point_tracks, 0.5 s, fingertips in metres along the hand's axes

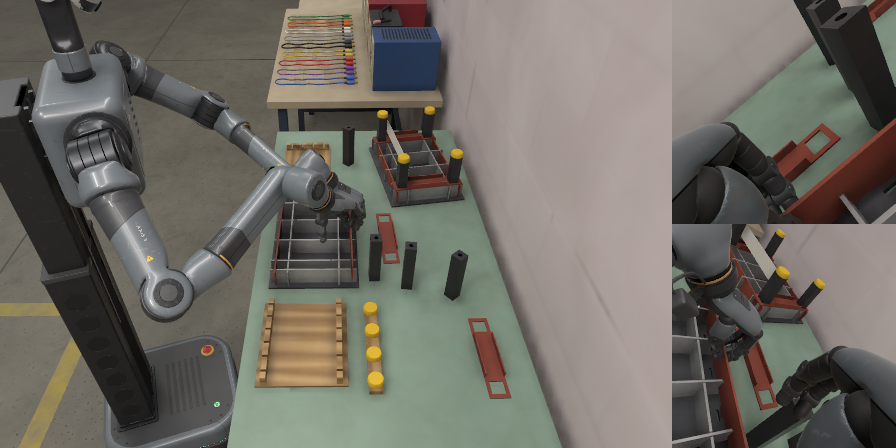R -1 11 1268, 1 76 65, 70 -47 54, 68, tips 17 4 124, 27 89 125, 6 89 124, -16 89 121. L 44 1 1501, 5 78 62, -100 -1 9, 0, tips 17 -38 123, 24 -53 125, 6 -53 124, -13 -51 121. Base. Camera 1044, -1 -76 -64
0: (334.1, 188.7, 1.189)
1: (322.0, 236.2, 1.244)
2: (346.7, 219.4, 1.291)
3 thumb: (0.017, 0.004, 0.124)
4 index: (0.027, 0.089, 0.125)
5 middle: (0.006, 0.089, 0.124)
6 ring: (-0.016, 0.089, 0.121)
10: (348.4, 189.5, 1.427)
11: (346.5, 223.2, 1.502)
12: (353.3, 223.3, 1.500)
13 thumb: (0.017, -0.038, 0.123)
14 index: (0.024, -0.053, 0.125)
15 middle: (0.006, -0.053, 0.124)
16 ring: (-0.013, -0.051, 0.121)
base: (0.000, 0.000, 0.000)

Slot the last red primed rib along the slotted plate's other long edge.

0: (333.8, 188.6, 1.189)
1: (321.6, 236.1, 1.243)
2: (346.5, 219.2, 1.291)
4 index: (0.027, 0.088, 0.125)
6 ring: (-0.017, 0.089, 0.121)
10: (348.1, 190.2, 1.428)
11: (346.3, 223.8, 1.504)
12: (353.1, 223.9, 1.502)
13 thumb: (0.021, -0.061, 0.113)
14 index: (0.023, -0.038, 0.118)
15 middle: (0.006, -0.047, 0.121)
16 ring: (-0.013, -0.048, 0.119)
